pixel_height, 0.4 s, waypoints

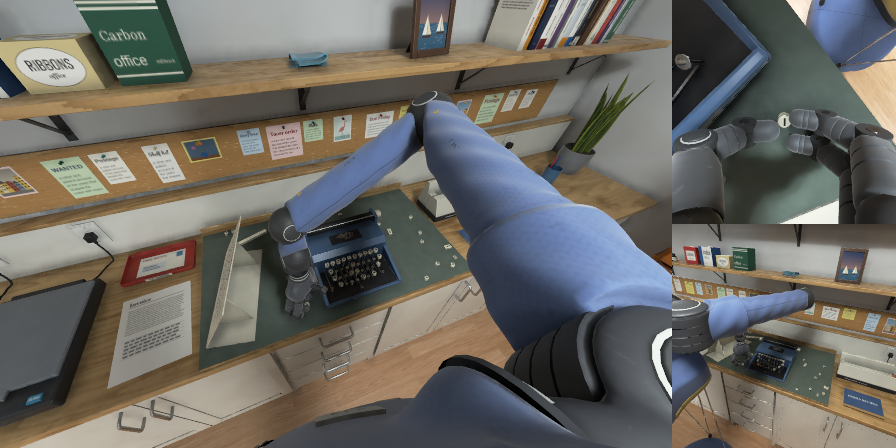R -105 758 372, 0 100 0, -45 0 -89, 8, tips 0 -16 158, 15 15 160, -15 14 160. Base. Head -20 45. Camera 785, 0 71 70, 100 0 0

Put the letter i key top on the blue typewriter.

R304300042500500500496t500502499i500497499m500499499 B500500500 E500500
